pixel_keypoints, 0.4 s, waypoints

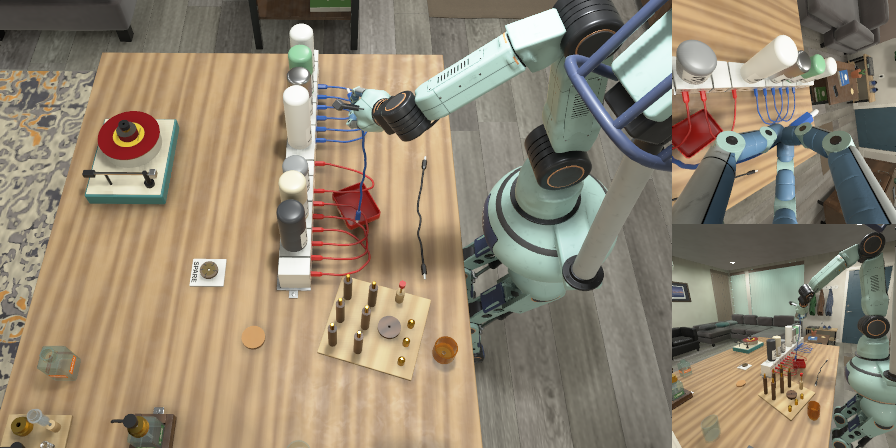R 46 -268 1401, -36 -24 90, 60 -80 3, 0, tips 0 -7 146, 4 2 141, -7 6 146. Base. Camera 1469, 0 -50 -87

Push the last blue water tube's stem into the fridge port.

R546329507522328507527318507t500513492i494497497m515490488 B500500500
